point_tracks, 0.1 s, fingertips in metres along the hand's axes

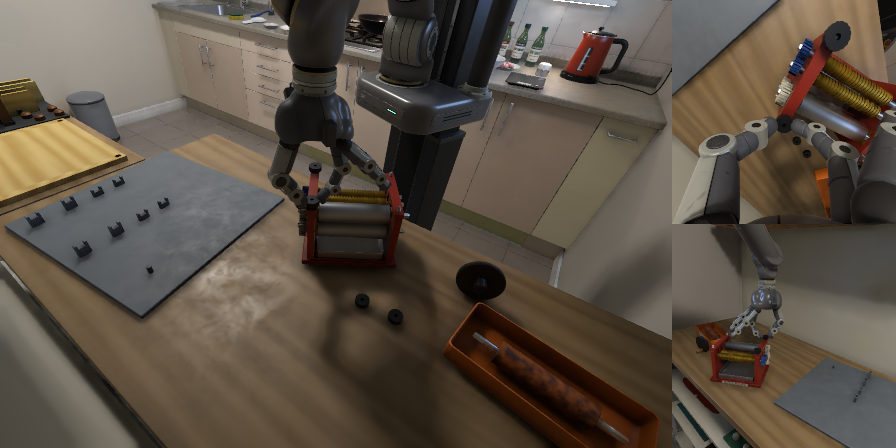R -41 -51 548, -7 76 64, 91 -22 36, 17, tips 0 -21 175, 30 125 157, 0 20 177, -30 126 155. Base. Camera 480, 7 -76 -65
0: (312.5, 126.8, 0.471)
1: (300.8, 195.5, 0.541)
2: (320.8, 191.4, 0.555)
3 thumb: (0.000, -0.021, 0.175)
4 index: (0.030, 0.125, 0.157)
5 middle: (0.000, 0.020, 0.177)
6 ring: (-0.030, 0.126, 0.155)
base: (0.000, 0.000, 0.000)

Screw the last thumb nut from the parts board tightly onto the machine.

0: (312.0, 126.9, 0.471)
1: (304.5, 193.6, 0.547)
2: (317.5, 193.4, 0.549)
3 thumb: (0.000, 0.006, 0.162)
4 index: (0.030, 0.126, 0.156)
5 middle: (0.000, -0.021, 0.155)
